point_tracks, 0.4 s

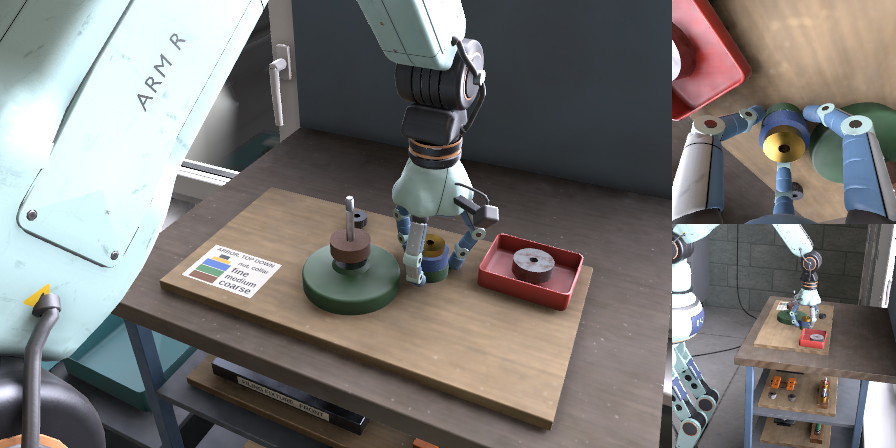R 120 48 759, 4 83 55, -100 5 0, 51, tips 0 -33 147, 29 17 146, -29 17 147. Base. Camera 494, -3 -83 -55
0: (432.2, 178.8, 0.693)
1: (454.8, 258.5, 0.759)
2: (400.1, 261.2, 0.759)
3: (0.000, -0.033, 0.147)
4: (0.029, 0.017, 0.146)
5: (-0.029, 0.017, 0.147)
base: (0.000, 0.000, 0.000)

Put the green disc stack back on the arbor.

0: (432.1, 177.1, 0.692)
1: (446.9, 257.4, 0.758)
2: (407.8, 259.5, 0.758)
3: (0.000, -0.023, 0.144)
4: (0.017, 0.010, 0.143)
5: (-0.017, 0.009, 0.143)
